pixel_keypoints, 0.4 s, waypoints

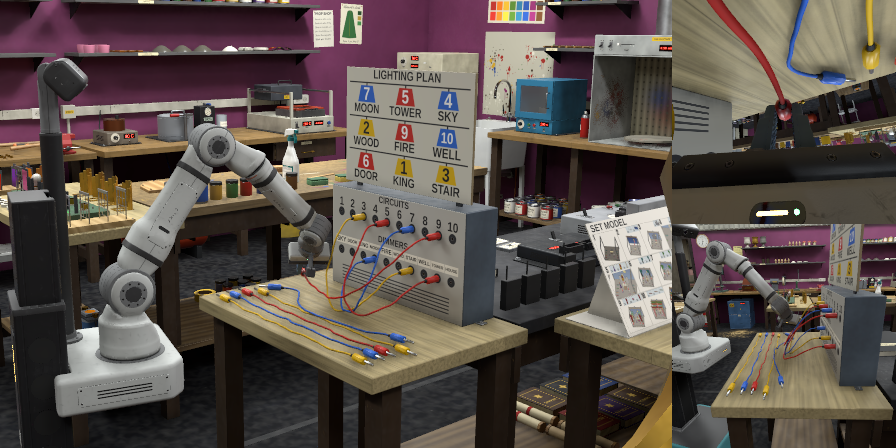R -93 131 2464, -17 52 84, -98 -1 -19, 16. Base. Camera 1587, 0 -98 -22

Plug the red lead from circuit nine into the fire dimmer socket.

R462471480471505479465504483 B500500500
